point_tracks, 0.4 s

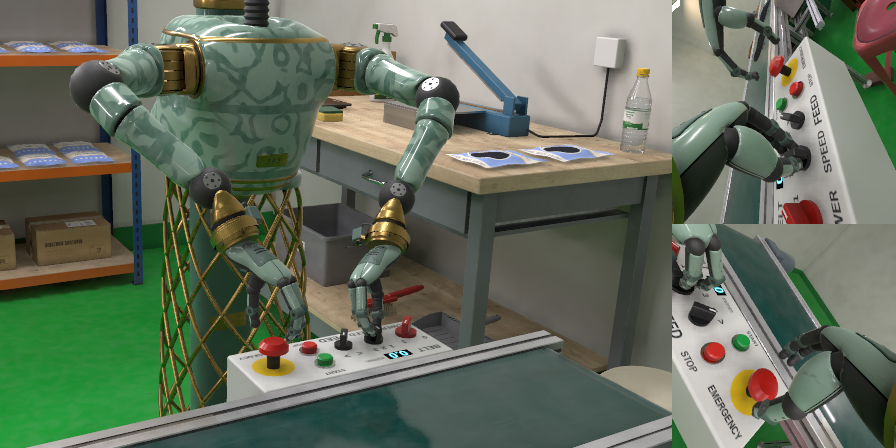R -81 134 1108, 2 97 23, 77 13 -62, 58, tips 13 4 104, 19 74 105, 4 75 105. L 52 146 1212, 13 99 4, 55 -10 83, 10, tips 12 -28 104, 18 -47 106, 4 -54 105. Camera 1236, 4 -96 -27
0: (270.4, 236.3, 1.080)
1: (252.3, 318.7, 1.132)
2: (295.4, 331.0, 1.084)
3: (0.013, 0.004, 0.104)
4: (0.019, 0.074, 0.105)
5: (0.004, 0.075, 0.105)
10: (360.3, 242.2, 1.208)
11: (376.5, 322.6, 1.225)
12: (365.9, 326.8, 1.200)
13: (0.012, -0.028, 0.104)
14: (0.018, -0.047, 0.106)
15: (0.004, -0.054, 0.105)

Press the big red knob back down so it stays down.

0: (258.0, 224.8, 1.092)
1: (241.3, 307.0, 1.143)
2: (281.8, 318.3, 1.097)
3: (0.013, 0.005, 0.104)
4: (0.018, 0.073, 0.105)
5: (0.004, 0.073, 0.105)
10: (354.4, 244.1, 1.201)
11: (372.2, 323.2, 1.222)
12: (369.0, 326.9, 1.203)
13: (0.017, -0.059, 0.089)
14: (0.017, -0.030, 0.096)
15: (0.004, -0.042, 0.100)
